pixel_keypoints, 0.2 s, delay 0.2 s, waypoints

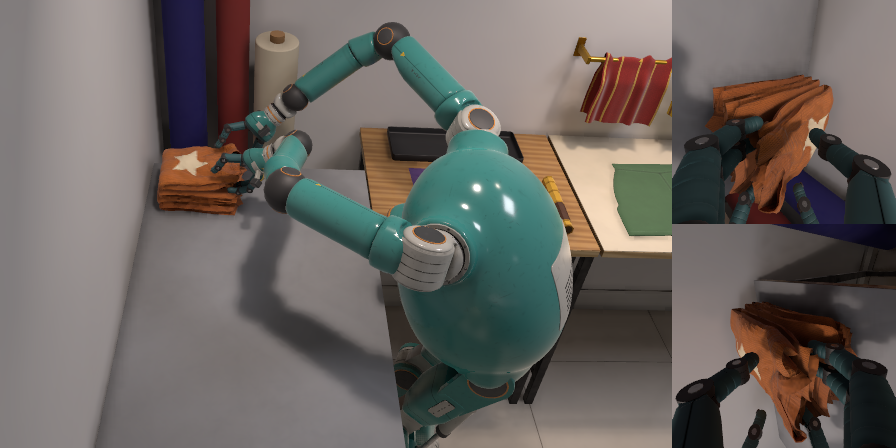R -289 -194 2037, -78 61 17, 58 59 56, 52, tips 0 -36 146, 12 33 147, -12 32 147. L -284 -118 1940, -81 31 49, -57 -60 -56, 51, tips 0 36 146, 12 -31 147, -12 -32 147. Base. Camera 1290, 9 -76 -65

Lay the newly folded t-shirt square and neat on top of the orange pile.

R425348498381375497402404499t500497500i500506500m500506500 L424404499378413497398443500t500503500i500492499m500494499 B500500500
